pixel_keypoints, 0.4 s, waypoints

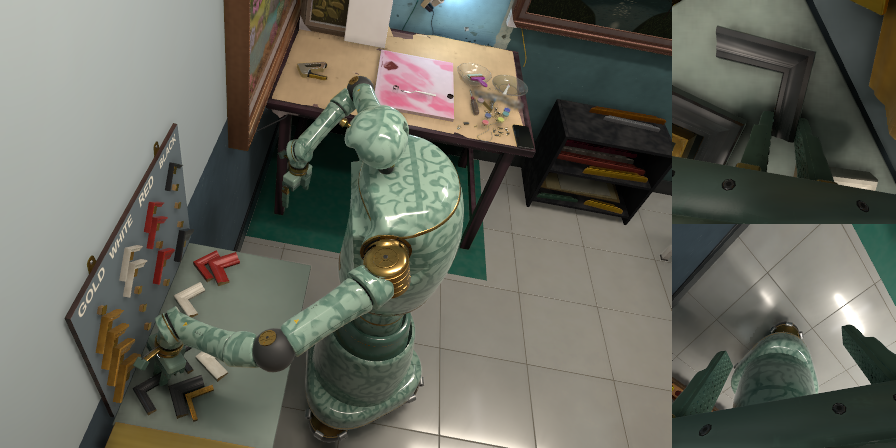R -145 -104 1954, -12 66 74, 56 -57 61, 110. L -458 399 1423, -33 74 58, -63 -63 45, 22. Base. Camera 1389, 12 -66 -74

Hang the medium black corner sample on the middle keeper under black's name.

L333678490322716487326724494
